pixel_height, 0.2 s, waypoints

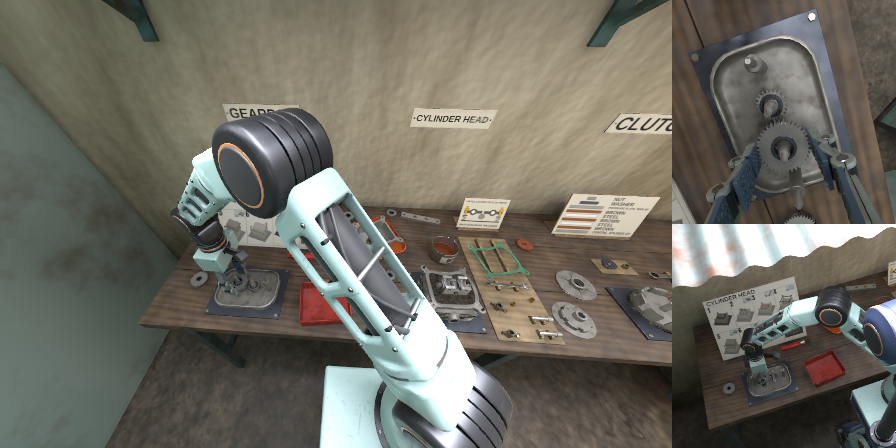R -304 616 348, 0 100 0, -11 0 -99, 55. Base. Camera 684, 0 73 69, 100 0 0

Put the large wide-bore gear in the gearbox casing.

R237281057500500500490 B500500500
